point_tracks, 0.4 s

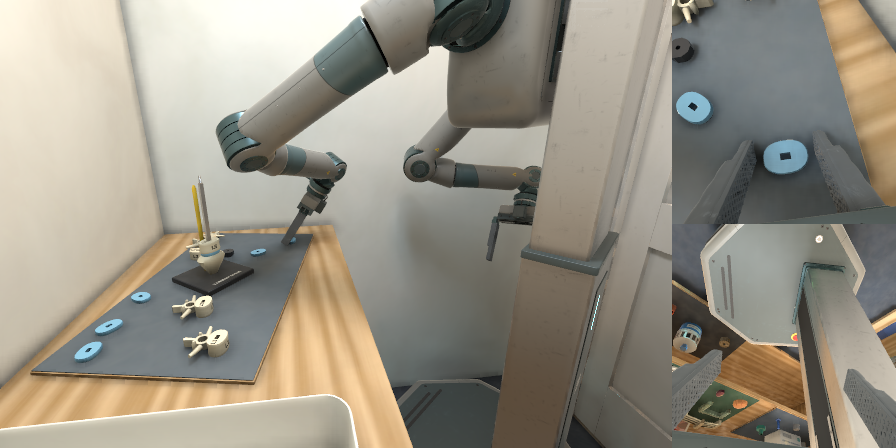R 527 109 998, -28 95 -15, 70 9 -71, 128. L -148 40 1059, -52 79 31, 10 -31 95, 61. Base. Camera 1192, -2 -95 -31
0: (520.6, 221.3, 1.016)
1: (487.2, 255.5, 1.051)
2: (540.9, 264.1, 0.946)
10: (306.9, 204.8, 1.022)
11: (290.8, 231.4, 1.098)
12: (284.8, 240.2, 1.021)
base: (0.000, 0.000, 0.000)

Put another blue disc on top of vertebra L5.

0: (520.5, 221.2, 1.016)
1: (487.2, 255.5, 1.051)
2: (540.8, 264.1, 0.946)
10: (306.6, 202.3, 1.019)
11: (289.6, 230.4, 1.083)
12: (285.5, 236.4, 1.030)
